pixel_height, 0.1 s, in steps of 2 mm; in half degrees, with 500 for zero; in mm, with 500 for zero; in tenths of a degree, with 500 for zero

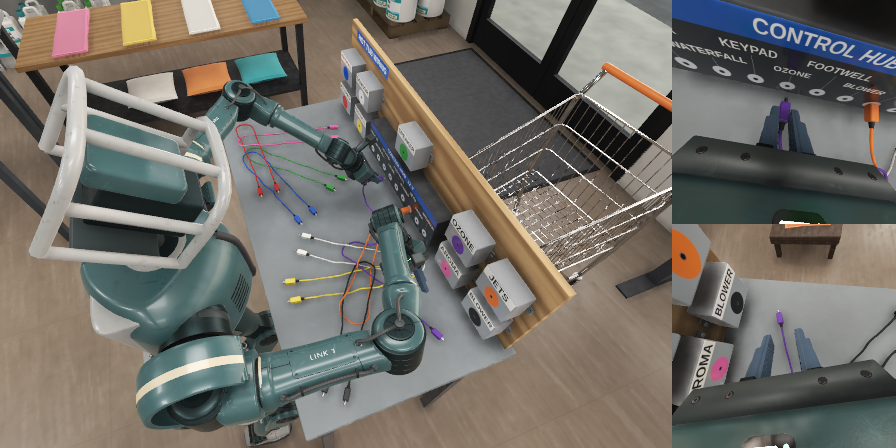R 205 839 389, 42 77 -48, -76 0 -65, 30. L 136 906 828, 61 76 22, 33 0 -94, 14. Base. Camera 1824, 0 82 58, 100 -1 0

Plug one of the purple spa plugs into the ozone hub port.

R417291493500500500500 L377177455500499500486 B500500500
